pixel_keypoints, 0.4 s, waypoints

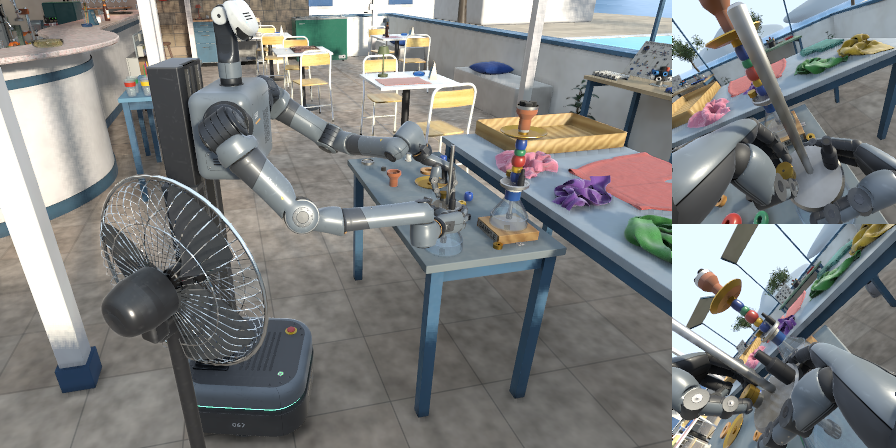R 355 -48 1513, 1 -37 93, 99 10 3, 80, tips 16 -6 124, 28 98 124, 6 83 124, -16 87 121. L 348 -101 1528, 9 97 22, -94 16 -30, 20, tips 17 -28 123, 25 -64 124, 6 -64 124, -13 -41 65. Base. Camera 1492, -1 -89 -45

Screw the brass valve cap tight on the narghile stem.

R617499500596477500622481500t500520503i498478501m499500500r500500500 L611396500602451506610452494t500490498i500505499m500505498r500500497 B500500500
